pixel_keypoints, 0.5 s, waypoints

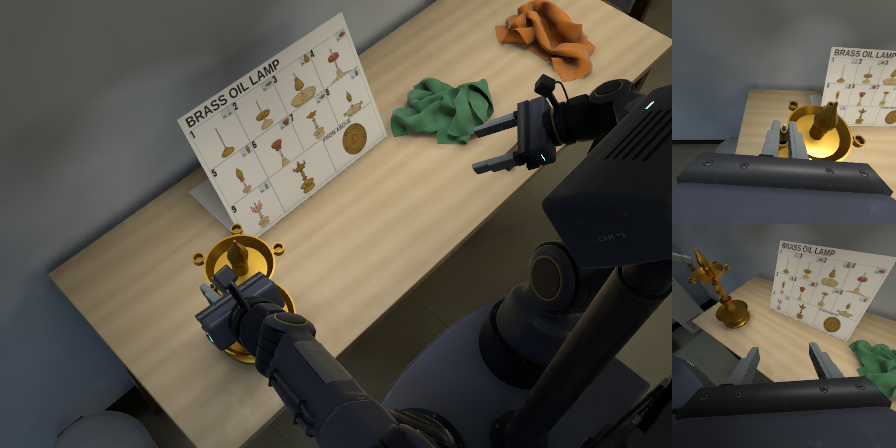R 249 -128 1175, -81 22 54, 14 -83 55, 71. L -185 96 1036, -55 -26 80, 77 -53 35, 11. Base. Camera 1199, 0 -55 -84

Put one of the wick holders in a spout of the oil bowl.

R712356500 L413643508384594505373605509 B500500500
